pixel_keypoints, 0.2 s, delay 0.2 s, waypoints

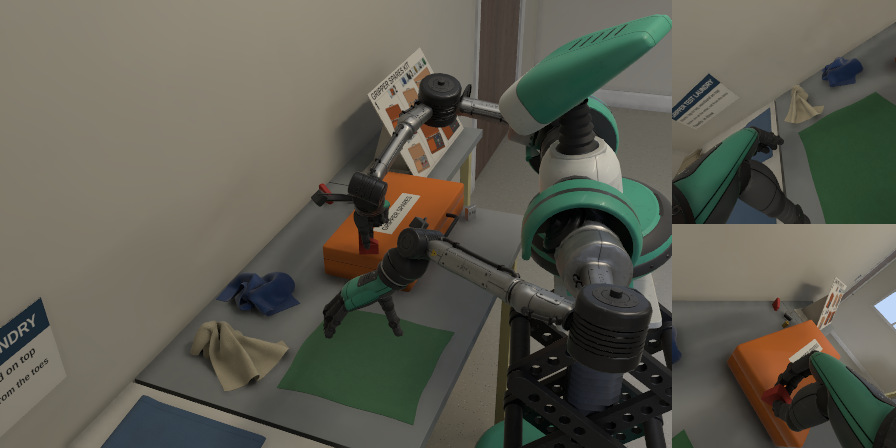R 69 37 1706, 9 84 54, 2 -54 84, 9, tips 15 34 124, 24 58 125, 6 59 125, -10 42 56, -22 42 51. L 52 184 1357, 6 86 51, 97 6 -23, 96, tips 15 12 123, 21 -106 124, 4 -106 125, -13 -107 122, -28 -104 102. Base. Camera 1838, -6 -86 -51

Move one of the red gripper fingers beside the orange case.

R532485471536559474536550469t501513496i499493498m500493497r500500500l500500500 L525570500560657500497648500 B500500500
